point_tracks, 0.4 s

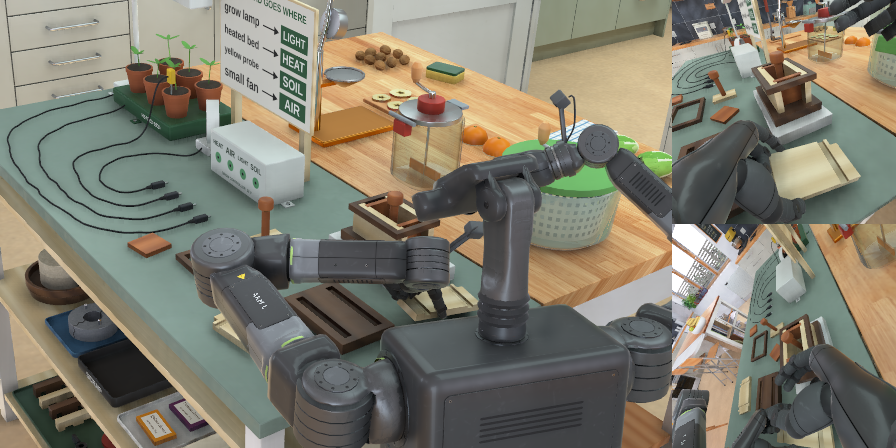R 237 -59 1700, -78 47 -41, -49 -5 87, 26, tips 15 26 124, 24 67 125, 7 67 125, -10 41 66, -21 39 59. L 156 127 1692, 32 66 68, 51 49 -71, 42, tips 14 -8 124, 15 -85 125, 7 -44 64, -10 -41 57, -21 -41 52. Base. Camera 947, 5 -88 -47
0: (522.8, 157.6, 1.750)
1: (482.0, 188.8, 1.680)
2: (465.5, 188.2, 1.720)
3: (0.015, 0.026, 0.124)
4: (0.024, 0.067, 0.125)
5: (0.007, 0.067, 0.125)
6: (-0.010, 0.041, 0.066)
7: (-0.021, 0.039, 0.059)
10: (407.8, 252.7, 1.610)
11: (437.3, 307.7, 1.670)
12: (416.4, 288.1, 1.714)
13: (0.014, -0.008, 0.124)
14: (0.015, -0.085, 0.125)
15: (0.007, -0.044, 0.064)
16: (-0.010, -0.041, 0.057)
17: (-0.021, -0.041, 0.052)
base: (0.000, 0.000, 0.000)

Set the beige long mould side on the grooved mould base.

0: (510.7, 158.1, 1.739)
1: (469.2, 189.5, 1.670)
2: (452.8, 189.0, 1.710)
3: (0.015, 0.026, 0.125)
4: (0.023, 0.067, 0.125)
10: (413.0, 223.6, 1.584)
11: (422.4, 282.7, 1.654)
12: (415.4, 262.2, 1.687)
13: (0.015, -0.022, 0.123)
14: (0.016, -0.072, 0.124)
15: (0.007, -0.045, 0.063)
16: (-0.010, -0.043, 0.056)
